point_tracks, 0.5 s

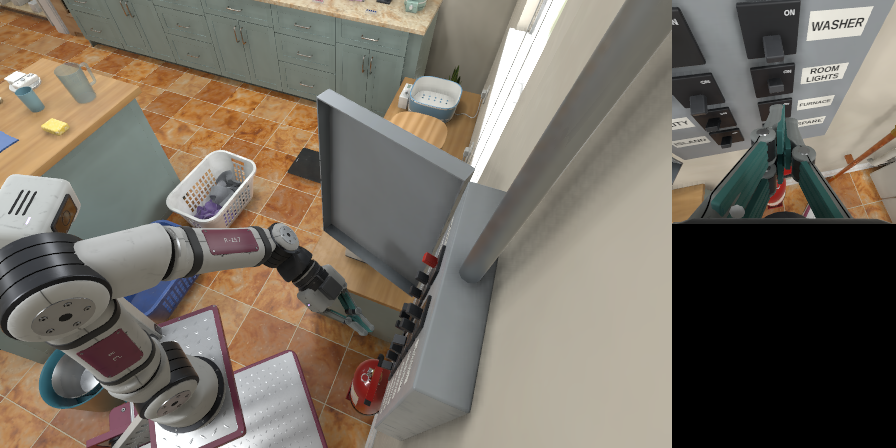R 53 213 730, 69 70 19, -56 68 -48, 0. Camera 2028, 0 -57 -82
0: (320.4, 287.4, 0.707)
1: (363.2, 322.2, 0.734)
2: (358.1, 330.1, 0.725)

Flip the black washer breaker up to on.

0: (324.8, 291.4, 0.702)
1: (367.8, 326.2, 0.730)
2: (362.6, 334.3, 0.720)
